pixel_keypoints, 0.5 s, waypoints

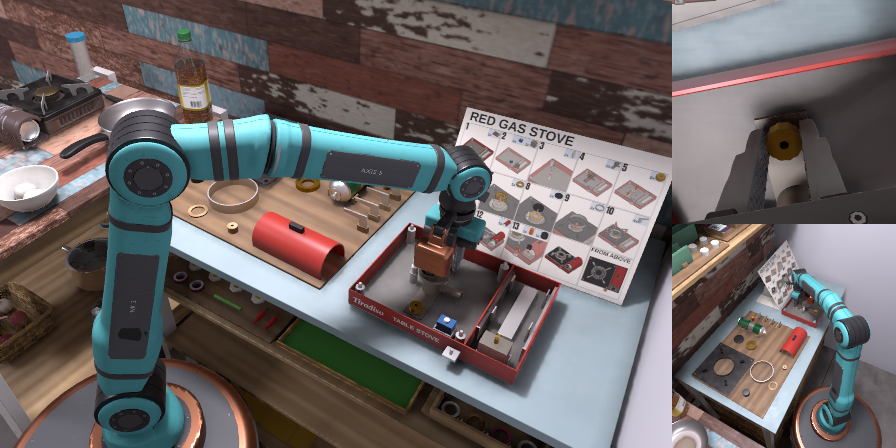R 237 79 1154, 1 77 64, 85 33 -42, 25. Camera 830, 0 -77 -64

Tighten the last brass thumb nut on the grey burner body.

R618489500596552497624557504
